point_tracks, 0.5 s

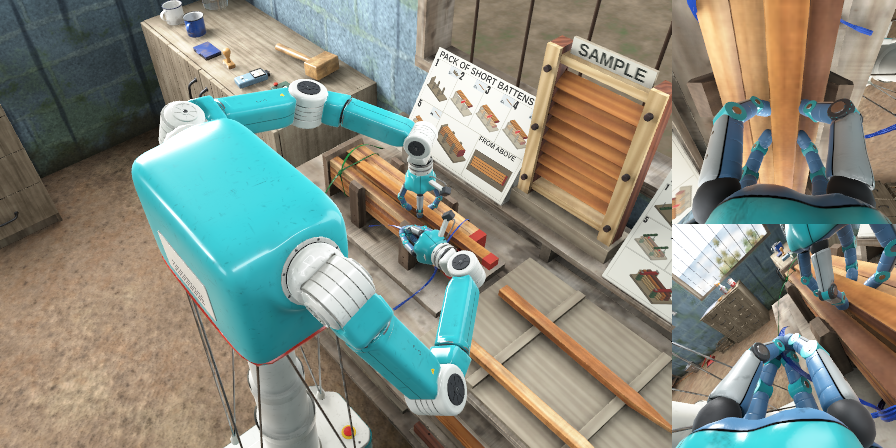R 173 19 1480, -52 -39 76, 33 73 60, 0, tips 0 -4 125, 7 0 126, 0 4 127, -7 0 127. L 220 -45 1581, 9 72 69, -12 69 -71, 39, tips 0 28 122, 24 0 122, 0 -25 122, -28 0 122. Base. Camera 2093, -6 -70 -71
0: (437.6, 251.7, 1.389)
1: (404.8, 227.8, 1.474)
2: (406.9, 233.7, 1.486)
3: (0.000, -0.004, 0.125)
4: (0.007, 0.000, 0.126)
5: (0.000, 0.004, 0.127)
6: (-0.007, 0.000, 0.127)
10: (419.6, 169.8, 1.499)
11: (419.0, 213.4, 1.560)
12: (419.4, 198.1, 1.603)
13: (0.000, 0.028, 0.122)
14: (0.024, 0.000, 0.122)
15: (0.000, -0.025, 0.122)
16: (-0.028, 0.000, 0.122)
base: (0.000, 0.000, 0.000)

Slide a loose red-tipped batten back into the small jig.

3: (0.000, 0.015, 0.114)
4: (-0.018, 0.000, 0.107)
5: (0.000, -0.024, 0.111)
6: (0.020, 0.000, 0.109)
10: (418.5, 171.8, 1.506)
11: (419.0, 213.7, 1.570)
12: (419.3, 202.3, 1.603)
13: (0.000, 0.005, 0.111)
14: (-0.009, -0.002, 0.102)
15: (0.001, 0.009, 0.101)
16: (0.008, -0.002, 0.101)
